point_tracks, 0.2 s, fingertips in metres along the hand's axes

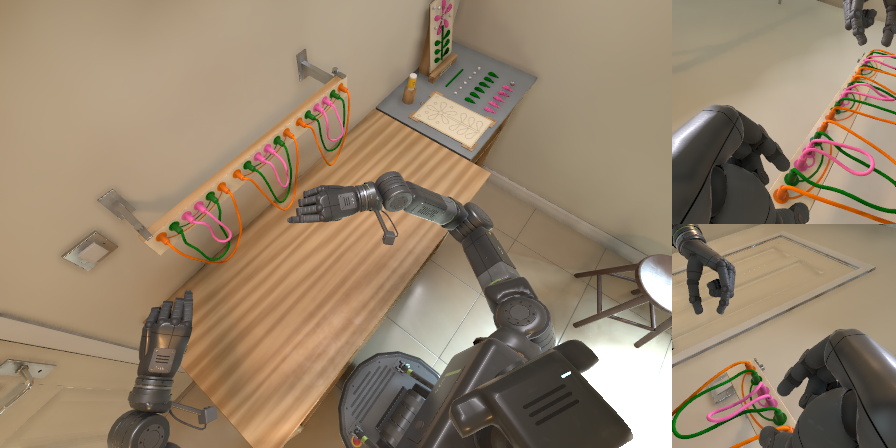R -83 -12 740, -87 18 46, -45 10 -89, 17, tips 15 24 124, 15 69 125, 7 44 74, -10 41 66, -21 39 60. L -302 161 658, -20 -53 83, -41 81 42, 18, tips 15 -24 124, 15 -70 125, 6 -43 74, -10 -41 66, -22 -39 59. Base. Camera 1100, -2 -48 -88
0: (344.9, 206.7, 0.685)
1: (302.4, 217.0, 0.757)
2: (293.3, 218.5, 0.724)
3 thumb: (0.015, 0.024, 0.124)
4 index: (0.015, 0.069, 0.125)
5 middle: (0.007, 0.044, 0.074)
6 ring: (-0.010, 0.041, 0.066)
7 little: (-0.021, 0.039, 0.060)
10: (171.2, 354.9, 0.559)
11: (182.0, 310.0, 0.666)
12: (186.2, 296.6, 0.650)
13 thumb: (0.015, -0.024, 0.124)
14 index: (0.015, -0.070, 0.125)
15 middle: (0.006, -0.043, 0.074)
16 ring: (-0.010, -0.041, 0.066)
17 little: (-0.022, -0.039, 0.059)
base: (0.000, 0.000, 0.000)

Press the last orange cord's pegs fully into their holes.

0: (361.6, 209.0, 0.685)
1: (317.6, 219.3, 0.757)
2: (309.1, 220.9, 0.723)
5 middle: (0.007, 0.044, 0.075)
7 little: (-0.021, 0.039, 0.059)
10: (172.6, 376.3, 0.545)
11: (183.7, 326.8, 0.652)
12: (188.0, 313.8, 0.636)
15 middle: (0.006, -0.044, 0.074)
16 ring: (-0.010, -0.040, 0.065)
17 little: (-0.021, -0.039, 0.059)
